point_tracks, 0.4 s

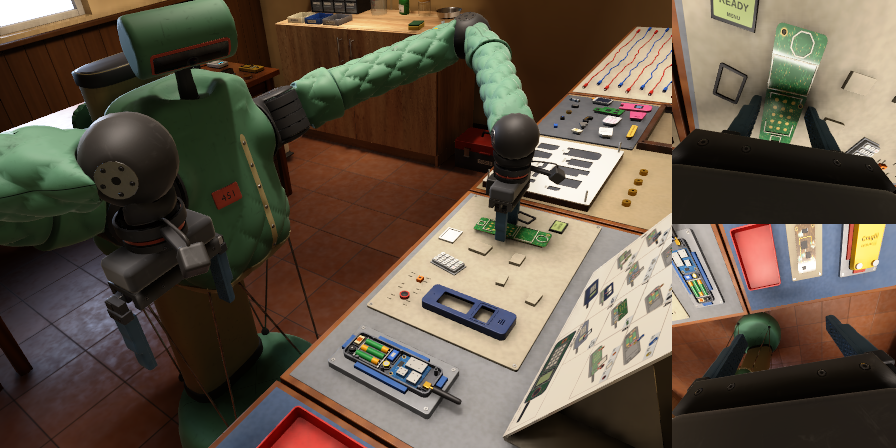R -170 113 594, 10 83 55, -57 50 -65, 110. L 364 6 1099, 10 83 54, -57 50 -65, 61. Camera 659, -11 -83 -54
0: (156.4, 236.2, 0.528)
1: (226.9, 288.3, 0.636)
2: (141.1, 359.2, 0.551)
10: (510.2, 176.0, 1.034)
11: (498.7, 235.5, 1.072)
12: (512.3, 216.4, 1.126)

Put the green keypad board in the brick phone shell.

0: (156.0, 236.2, 0.528)
1: (226.6, 288.3, 0.636)
2: (140.7, 359.3, 0.552)
10: (510.1, 176.6, 1.034)
11: (499.8, 234.4, 1.077)
12: (511.2, 218.3, 1.122)
